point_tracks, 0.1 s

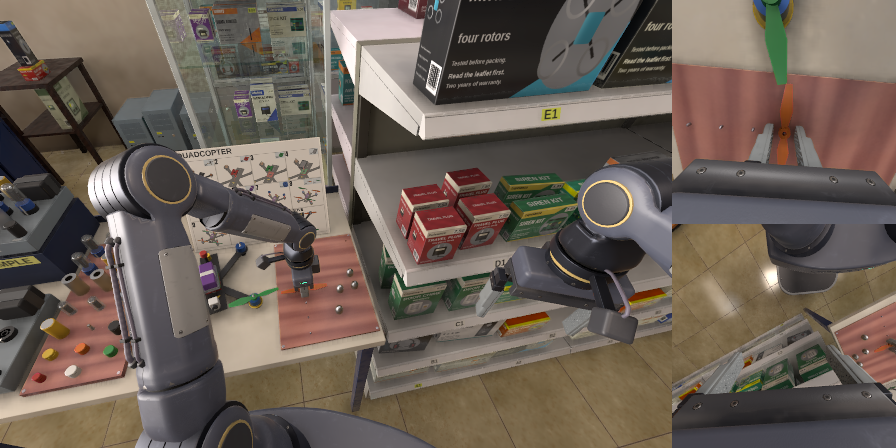R 275 133 422, 0 70 72, -97 -16 16, 110. L -87 172 792, 0 70 71, -19 -70 69, 28. Base. Camera 700, 0 -70 -72
0: (573.8, 265.8, 0.336)
1: (574.8, 324.8, 0.412)
2: (478.0, 305.8, 0.432)
10: (299.2, 259.2, 0.706)
11: (302.0, 278.9, 0.808)
12: (304.1, 293.8, 0.775)
base: (0.000, 0.000, 0.000)

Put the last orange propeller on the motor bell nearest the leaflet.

0: (573.8, 265.8, 0.336)
1: (574.9, 324.7, 0.412)
2: (478.1, 305.7, 0.433)
10: (299.2, 259.3, 0.706)
11: (302.6, 283.1, 0.799)
12: (303.4, 289.4, 0.785)
